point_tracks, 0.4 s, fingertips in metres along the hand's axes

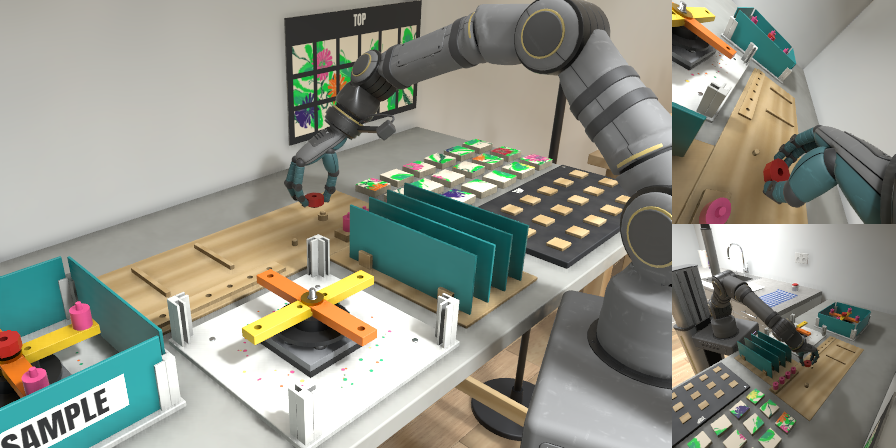R -35 -44 1040, 0 90 44, -96 13 -27, 24, tips 13 21 104, 21 58 105, 6 58 105. Base. Camera 478, 0 -90 -43
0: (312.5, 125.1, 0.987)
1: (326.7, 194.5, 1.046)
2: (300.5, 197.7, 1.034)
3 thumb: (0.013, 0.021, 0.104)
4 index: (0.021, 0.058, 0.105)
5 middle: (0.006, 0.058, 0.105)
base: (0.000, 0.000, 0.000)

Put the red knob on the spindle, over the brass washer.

0: (311.3, 130.3, 0.876)
1: (318.9, 206.5, 0.939)
2: (307.0, 213.4, 0.917)
3 thumb: (0.014, 0.031, 0.102)
4 index: (0.019, 0.052, 0.103)
5 middle: (0.006, 0.053, 0.104)
